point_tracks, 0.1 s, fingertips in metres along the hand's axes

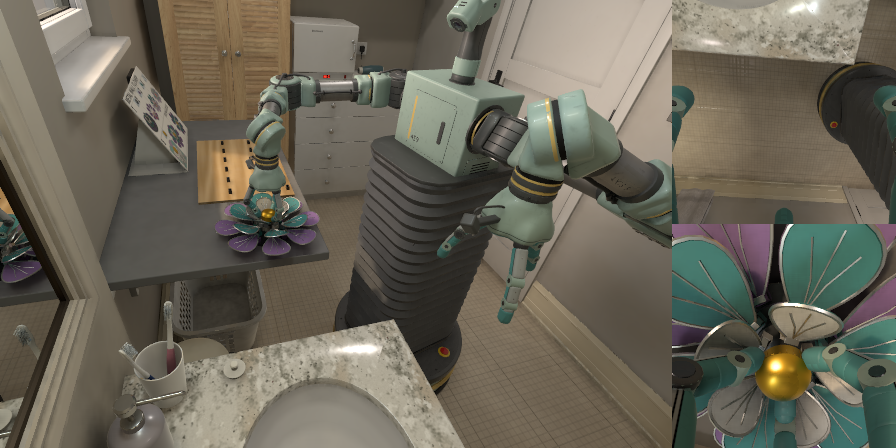R -190 -31 1008, -8 81 58, 98 -4 20, 35, tips 0 -25 145, 21 12 145, -23 14 146. L 247 79 566, -9 81 58, -79 -41 45, 142, tips 0 82 147, 71 -41 147, -71 -41 147. Base. Camera 645, 9 -81 -58
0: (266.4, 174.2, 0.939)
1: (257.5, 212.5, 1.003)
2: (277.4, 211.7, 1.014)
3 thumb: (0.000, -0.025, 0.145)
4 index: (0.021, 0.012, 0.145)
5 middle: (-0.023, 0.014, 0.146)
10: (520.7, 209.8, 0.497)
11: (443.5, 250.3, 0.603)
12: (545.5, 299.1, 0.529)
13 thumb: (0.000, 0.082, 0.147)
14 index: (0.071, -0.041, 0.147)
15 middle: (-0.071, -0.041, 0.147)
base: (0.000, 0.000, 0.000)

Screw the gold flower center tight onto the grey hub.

0: (266.4, 175.0, 0.941)
1: (260.4, 212.4, 1.009)
2: (274.8, 213.1, 1.012)
3 thumb: (0.000, 0.000, 0.132)
4 index: (-0.011, -0.005, 0.124)
5 middle: (0.011, -0.006, 0.122)
10: (520.5, 209.7, 0.497)
11: (443.4, 250.2, 0.603)
12: (545.4, 298.9, 0.529)
